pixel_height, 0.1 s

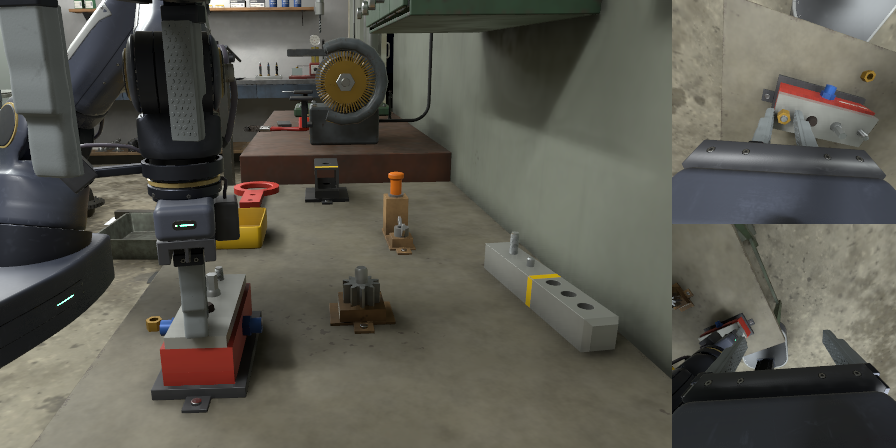R -114 40 315, 0 100 0, -26 0 -97, 110. L -136 234 488, 0 100 0, -21 0 98, 28. Camera 313, 0 28 96, 100 1 0

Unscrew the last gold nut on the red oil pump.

R132133273500500500500 L195314078500561500500
